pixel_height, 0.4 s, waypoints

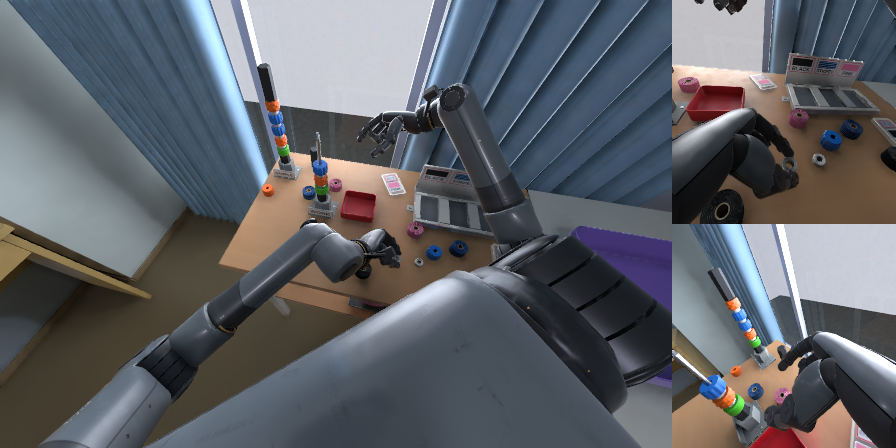R 90 386 516, -69 63 -37, -39 10 91, 33, tips 17 12 123, 27 80 125, 6 44 75, -13 40 66. L 153 533 255, 67 73 -16, -9 -13 -99, 9, tips 17 -27 124, 25 -60 125, 6 -44 68, -13 -41 60. Base. Head -27 56. Camera 579, 0 83 56, 100 0 0

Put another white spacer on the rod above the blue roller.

R368145192500500500499t500500500i500500500m500500499r500500499 L377232114500486500491t501493499i499506498m500500500r500500500 B500500500 E501500
